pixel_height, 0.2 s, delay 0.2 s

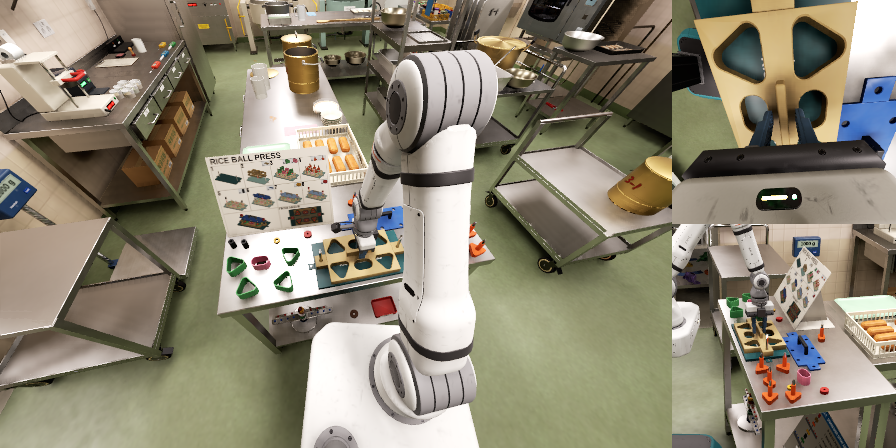R 86 684 425, 0 100 0, -20 0 98, 31. Camera 735, 0 78 62, 100 0 0

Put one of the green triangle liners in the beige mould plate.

R357247070501496500540
